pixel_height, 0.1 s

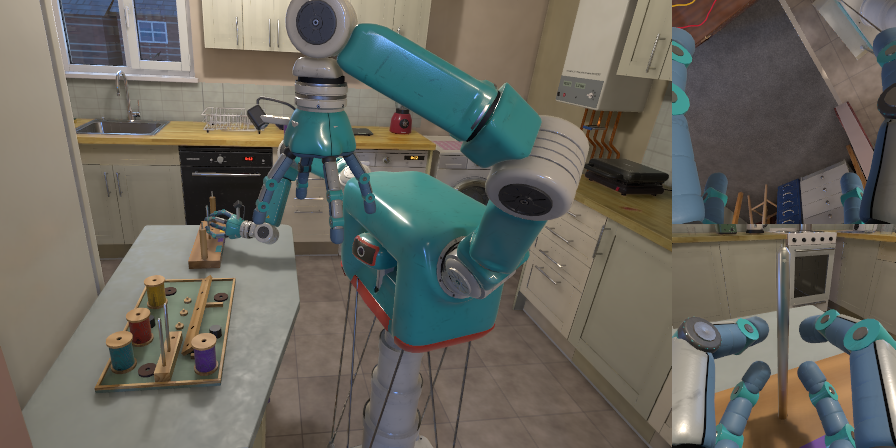R -407 607 1376, -96 -3 28, 18 71 68, 32, tips 0 -22 123, 22 0 123, 0 23 123, -23 0 123. L -13 199 503, 0 100 0, -34 0 94, 126, tips 0 73 123, 73 0 123, 0 -73 123, -73 0 123. Base. Camera 703, 2 39 92, 100 -5 0

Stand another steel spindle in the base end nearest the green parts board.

R210221095500500500501t500500500i500500500m500500500r500500500 L316210504 B500500500
